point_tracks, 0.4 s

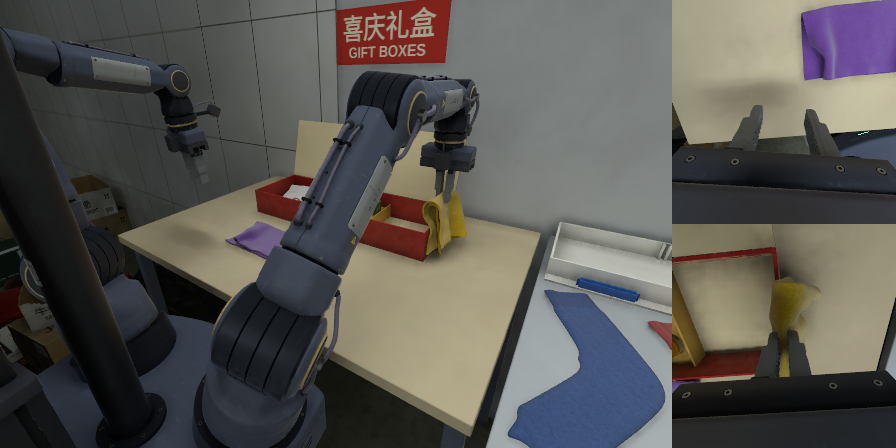R 255 -65 801, 3 90 43, 82 23 -53, 9. L -344 -118 844, 9 87 49, 70 30 -65, 46. Base. Camera 433, -3 -90 -44
0: (447.9, 145.1, 0.749)
1: (436.1, 194.5, 0.809)
2: (448.1, 196.7, 0.793)
10: (183.2, 127.9, 0.786)
11: (203.9, 178.7, 0.823)
12: (192.3, 173.3, 0.866)
base: (0.000, 0.000, 0.000)

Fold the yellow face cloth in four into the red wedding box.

0: (432.0, 151.9, 0.776)
1: (422.2, 199.3, 0.835)
2: (432.5, 201.3, 0.822)
10: (183.2, 127.8, 0.785)
11: (203.9, 178.7, 0.823)
12: (192.3, 173.3, 0.866)
